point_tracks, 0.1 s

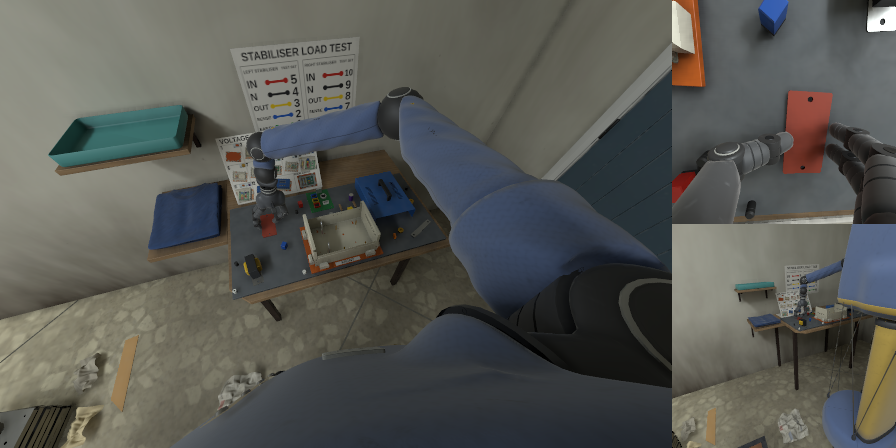R -267 -16 982, -9 62 78, -95 17 -25, 46, tips 0 0 170, 15 69 178, -15 68 178. Base. Head -17 53. Camera 1589, 0 -60 -80
0: (270.3, 200.2, 0.889)
1: (281.6, 218.2, 0.990)
2: (266.3, 220.7, 0.974)
3: (0.000, 0.000, 0.170)
4: (0.015, 0.069, 0.178)
5: (-0.015, 0.068, 0.178)
base: (0.000, 0.000, 0.000)
head: (-0.300, 0.918)

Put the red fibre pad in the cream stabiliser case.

0: (270.5, 201.2, 0.893)
1: (281.9, 218.9, 0.995)
2: (266.5, 221.5, 0.978)
5: (-0.015, 0.068, 0.179)
